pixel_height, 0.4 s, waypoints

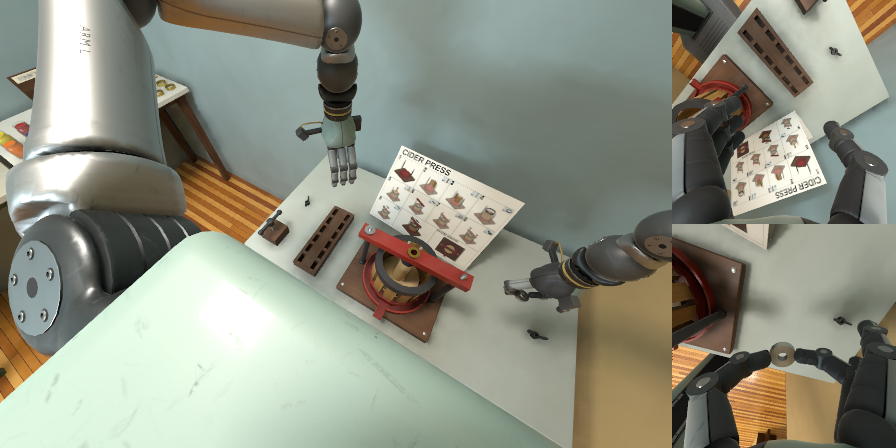R 477 583 152, 0 100 0, 99 0 -16, 23, tips 0 -23 129, 23 86 141, 0 18 131, -23 85 142. L 5 428 459, 1 100 0, -22 0 97, 95, tips 0 57 145, 23 -56 147, 0 -56 147, -23 -56 147. Base. Camera 801, 0 85 53, 100 0 0

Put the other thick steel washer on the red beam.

R494285270499473501486t500504499i500498502m500495498r500498501 L337164372500500500501t500500500i500500500m500500500r500500500 B500500500
